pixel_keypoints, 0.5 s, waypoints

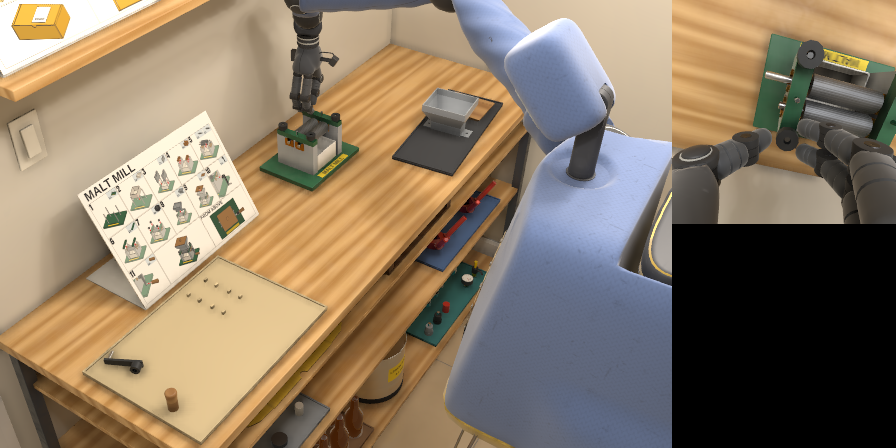R -76 -341 2261, -1 78 62, -39 57 -72, 27, tips 0 -25 176, 15 24 178, -15 25 178. Base. Camera 1297, 1 -78 -63

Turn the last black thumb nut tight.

R471260500466312500476324499t500500500i500500501m500500500 B500500500
